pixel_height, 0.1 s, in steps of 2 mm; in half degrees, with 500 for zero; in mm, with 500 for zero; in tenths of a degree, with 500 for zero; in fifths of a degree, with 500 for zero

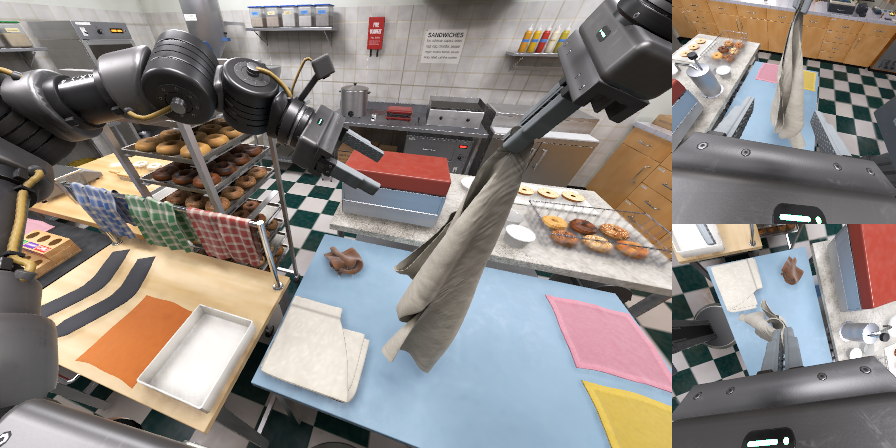R 235 102 293, -21 90 39, 35 -30 89, 4. L 60 166 337, 88 47 -11, -20 15 -97, 80. Base. Head 12 40. Camera 1649, 0 64 77, 100 0 0

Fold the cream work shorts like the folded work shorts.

R519138774502487494496 L378170741498501495500 B500500500 E500500
